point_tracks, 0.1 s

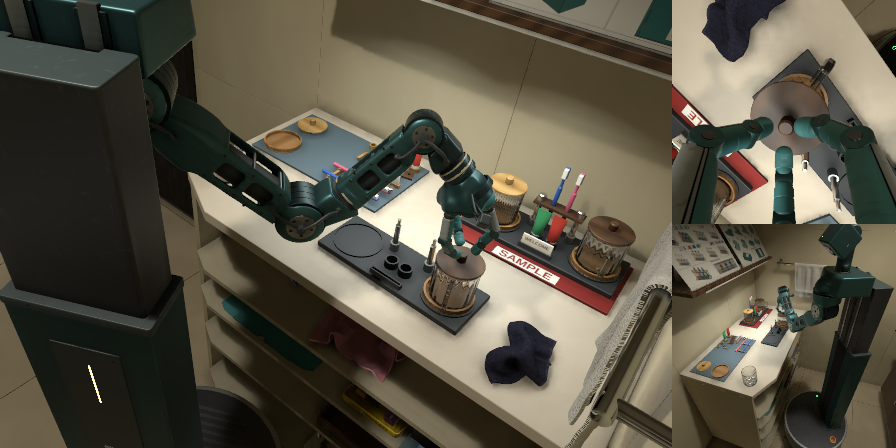R 238 42 1038, 11 81 58, -92 -13 36, 25, tips 0 -21 152, 18 10 152, -19 11 152. Base. Camera 821, 8 -77 -63
0: (464.3, 191.2, 0.968)
1: (475.4, 247.1, 1.029)
2: (450.8, 243.6, 1.046)
3: (0.000, -0.021, 0.152)
4: (0.018, 0.010, 0.152)
5: (-0.019, 0.011, 0.152)
base: (0.000, 0.000, 0.000)

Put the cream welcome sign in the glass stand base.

0: (459.2, 171.9, 0.985)
1: (470.1, 227.7, 1.047)
2: (444.3, 224.2, 1.064)
3: (0.000, -0.022, 0.152)
4: (0.019, 0.011, 0.152)
5: (-0.020, 0.011, 0.153)
